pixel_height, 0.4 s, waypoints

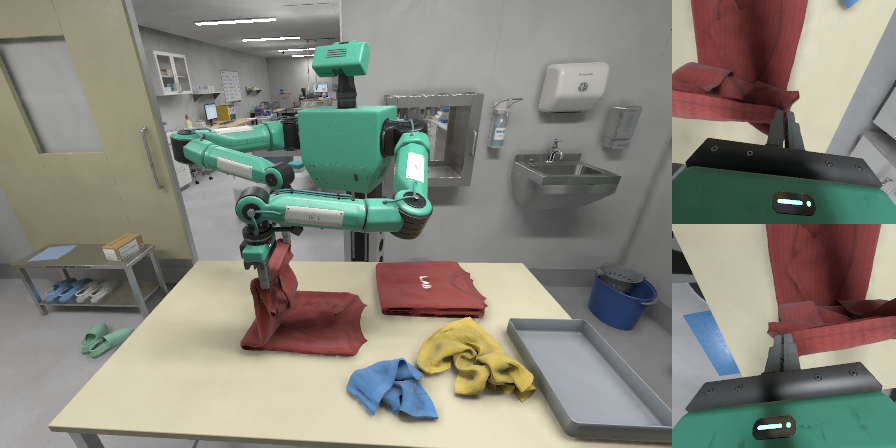R -174 449 872, 0 100 0, -7 0 -100, 3. L -193 449 638, 0 100 0, -8 0 -100, 4. Base. Camera 679, -2 42 91, 100 4 0

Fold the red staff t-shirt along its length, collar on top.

R271225277500500500497 L245265278499500500496 B500500500
